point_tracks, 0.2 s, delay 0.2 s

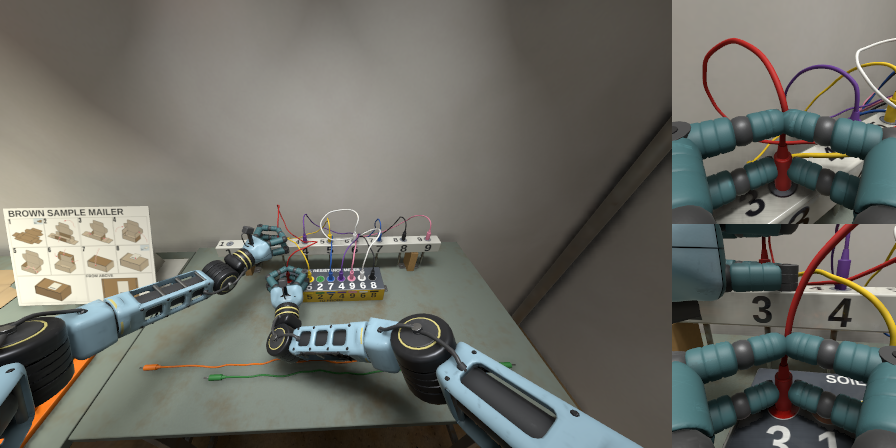R -146 136 676, -16 -60 78, 99 -10 12, 0, tips 19 -5 109, 19 7 109, -19 10 108, -19 -11 107. L -170 23 710, 54 -50 68, 84 34 -43, 0, tips 19 5 108, 19 -6 108, -19 -11 107, -19 10 107. Base. Camera 1395, 0 -81 -58
0: (286.2, 303.1, 0.582)
1: (283.3, 268.4, 0.674)
2: (290.0, 267.6, 0.677)
3: (0.019, -0.005, 0.109)
4: (0.019, 0.007, 0.109)
5: (-0.019, 0.010, 0.108)
6: (-0.019, -0.011, 0.107)
10: (251.1, 252.6, 0.629)
11: (283.6, 231.5, 0.706)
12: (279.0, 229.3, 0.715)
13: (0.019, 0.005, 0.108)
14: (0.019, -0.006, 0.108)
15: (-0.019, -0.011, 0.107)
16: (-0.019, 0.010, 0.107)
base: (0.000, 0.000, 0.000)

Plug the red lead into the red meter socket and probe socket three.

0: (286.2, 302.6, 0.581)
1: (282.8, 268.0, 0.673)
2: (290.4, 267.0, 0.676)
3: (0.019, -0.012, 0.109)
4: (0.019, 0.012, 0.108)
5: (-0.019, 0.013, 0.109)
6: (-0.019, -0.013, 0.108)
10: (250.9, 252.5, 0.629)
11: (283.5, 231.4, 0.705)
12: (278.8, 229.2, 0.714)
13: (0.019, 0.009, 0.107)
14: (0.019, -0.007, 0.106)
15: (-0.019, -0.008, 0.105)
16: (-0.019, 0.009, 0.106)
